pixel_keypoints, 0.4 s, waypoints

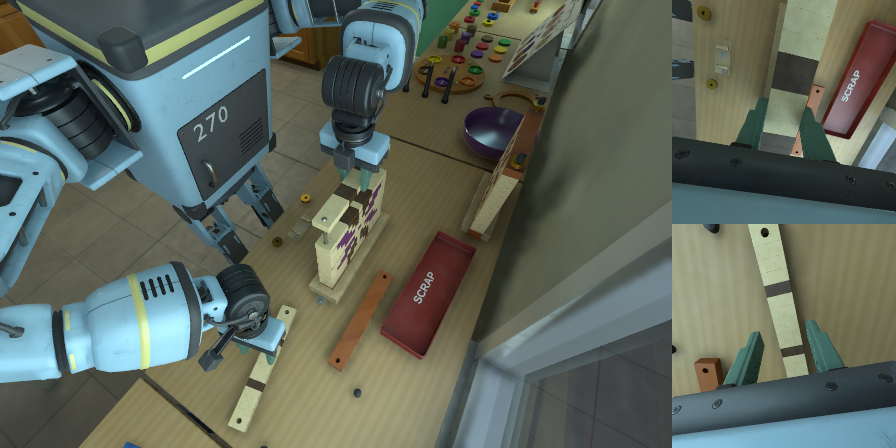R -156 259 616, -5 73 68, -95 -25 20, 48. L 37 -88 608, 6 51 86, 86 41 -31, 35. Base. Camera 733, -2 -58 -81

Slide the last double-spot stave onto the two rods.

R413645500437699499407682500 L517375522522443527513437509 B500500500
